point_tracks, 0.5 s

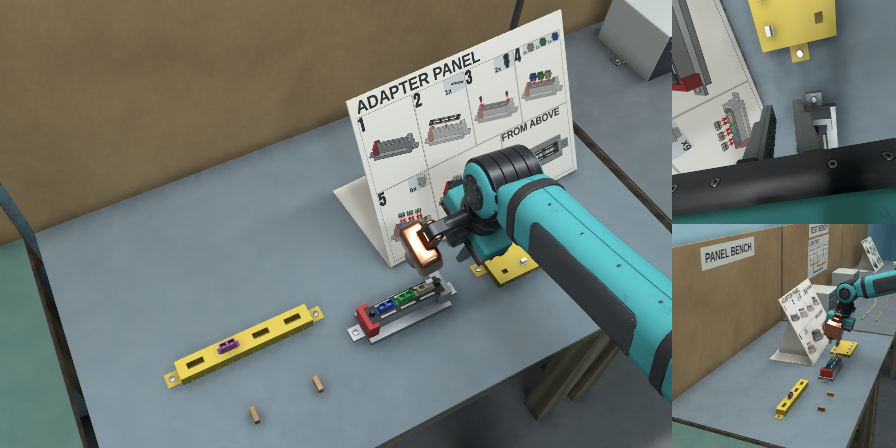R 195 37 1049, -8 40 91, 45 83 -32, 20. Camera 965, 0 -57 -82
0: (479.5, 215.0, 0.939)
1: (452.0, 235.6, 1.055)
2: (464.6, 256.7, 1.042)

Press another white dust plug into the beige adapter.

0: (501.5, 194.3, 1.004)
1: (478.6, 227.0, 1.114)
2: (492.1, 245.0, 1.095)
